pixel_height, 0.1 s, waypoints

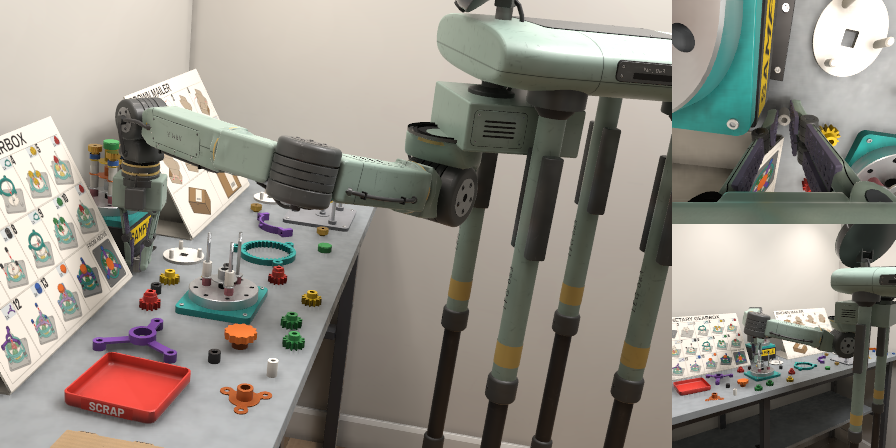R -289 571 1452, 0 100 0, 100 0 0, 14. Base. Camera 600, 3 31 95, 99 -10 0

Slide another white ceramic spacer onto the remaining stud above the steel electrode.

R137255028500500500495 B500500500
